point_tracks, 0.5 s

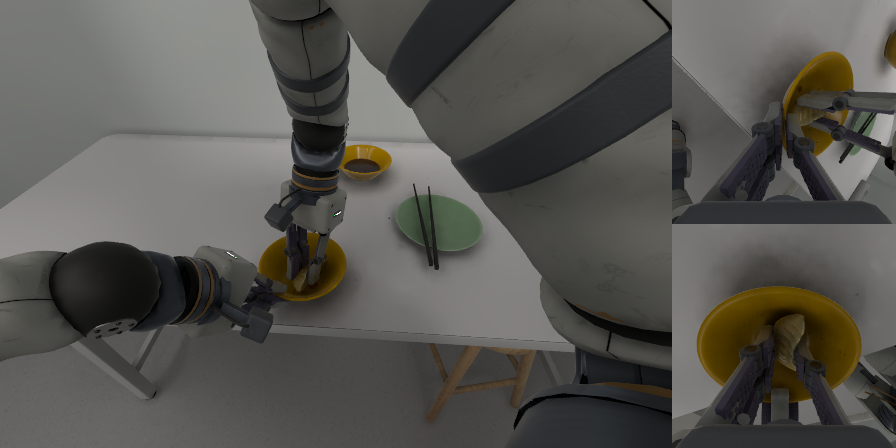R -49 73 480, -13 85 50, 83 37 -41, 20. L -90 99 430, 35 22 91, 43 -90 5, 2. Camera 1158, 0 -74 -67
0: (311.6, 202.4, 0.420)
1: (295.4, 262.7, 0.488)
2: (314.7, 273.3, 0.472)
10: (213.1, 289.5, 0.321)
11: (276.4, 283.9, 0.430)
12: (269.6, 297.9, 0.429)

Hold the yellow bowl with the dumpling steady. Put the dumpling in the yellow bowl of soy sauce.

0: (312.2, 185.2, 0.403)
1: (295.4, 249.7, 0.473)
2: (314.8, 260.3, 0.456)
10: (213.3, 289.5, 0.321)
11: (276.1, 284.6, 0.431)
12: (270.0, 297.1, 0.430)
